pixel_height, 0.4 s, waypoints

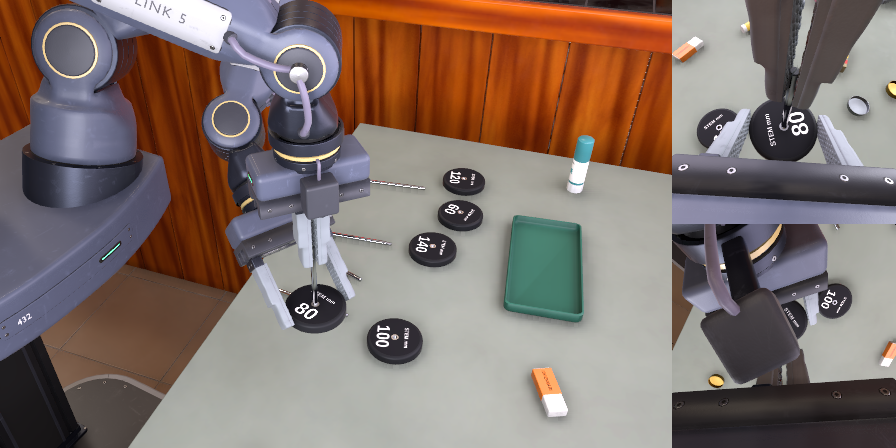R -34 447 534, 0 100 0, 94 0 33, 5. L -34 522 534, 41 65 -64, -84 0 -54, 69. Camera 628, -1 61 79, 100 2 0

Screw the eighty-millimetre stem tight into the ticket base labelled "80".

R312251182499603500495 L314302107500500500490
